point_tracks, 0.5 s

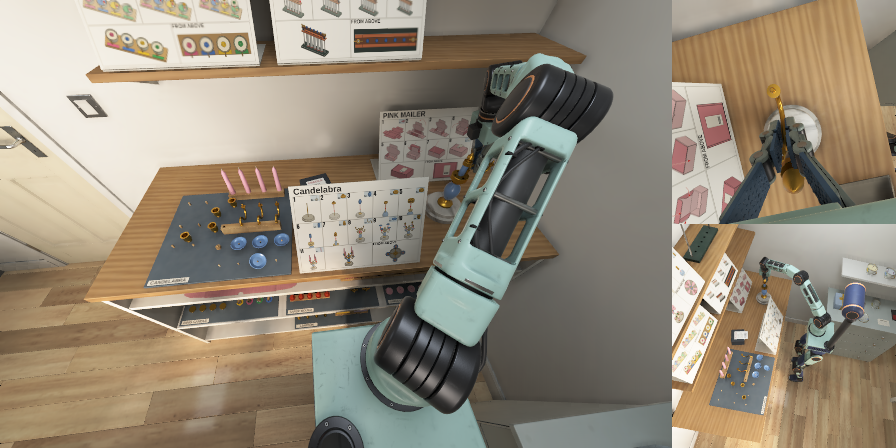R 486 -202 773, 27 57 78, 12 78 -61, 7. Base. Head -7 53. Camera 715, 0 -60 -80
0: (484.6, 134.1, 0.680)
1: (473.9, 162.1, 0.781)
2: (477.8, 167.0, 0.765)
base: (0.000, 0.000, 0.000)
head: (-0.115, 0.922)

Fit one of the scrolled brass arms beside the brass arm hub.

0: (483.0, 136.8, 0.687)
1: (473.1, 164.9, 0.787)
2: (476.0, 168.6, 0.774)
